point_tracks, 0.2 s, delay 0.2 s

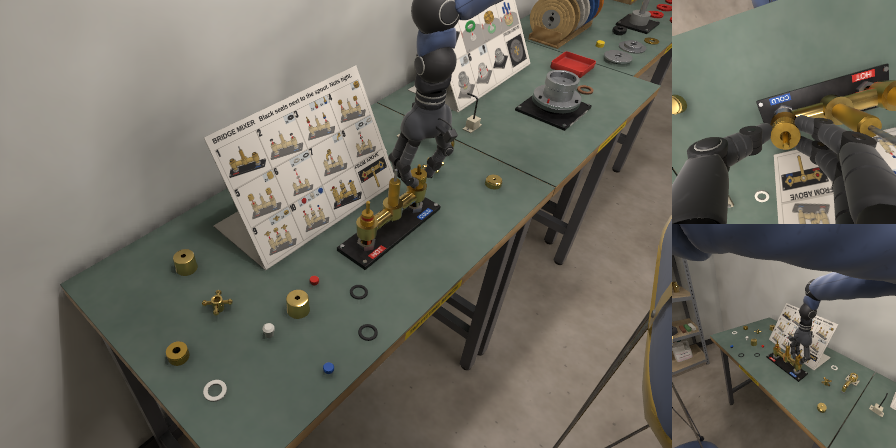R 186 -113 1181, -1 73 68, -89 30 -33, 27, tips 0 -26 176, 15 23 177, -15 25 177. Camera 844, 0 -73 -69
0: (425.2, 126.1, 1.099)
1: (427.5, 169.3, 1.189)
2: (409.6, 175.0, 1.173)
3: (0.000, -0.026, 0.176)
4: (0.015, 0.023, 0.177)
5: (-0.015, 0.025, 0.177)

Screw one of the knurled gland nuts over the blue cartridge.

0: (425.0, 126.8, 1.098)
1: (425.6, 174.1, 1.177)
2: (411.2, 171.3, 1.184)
3: (0.000, -0.015, 0.172)
4: (0.015, 0.016, 0.175)
5: (-0.015, 0.015, 0.174)
